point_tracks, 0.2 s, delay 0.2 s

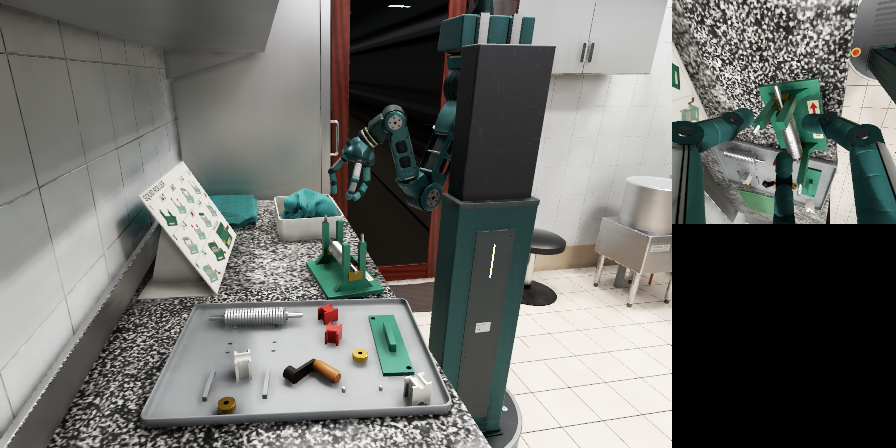R 34 -88 1184, -27 96 13, 88 30 -36, 51, tips 0 -43 152, 25 15 153, -26 15 152. Base. Camera 1358, 1 -94 -33
0: (358.2, 151.6, 1.169)
1: (335.8, 189.2, 1.197)
2: (358.0, 195.9, 1.171)
3: (0.000, -0.043, 0.152)
4: (0.025, 0.015, 0.153)
5: (-0.026, 0.015, 0.152)
base: (0.000, 0.000, 0.000)

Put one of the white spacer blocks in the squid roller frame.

0: (358.6, 151.8, 1.167)
1: (336.1, 189.4, 1.195)
2: (358.4, 196.1, 1.169)
4: (0.026, 0.015, 0.153)
base: (-0.073, 0.000, 0.000)
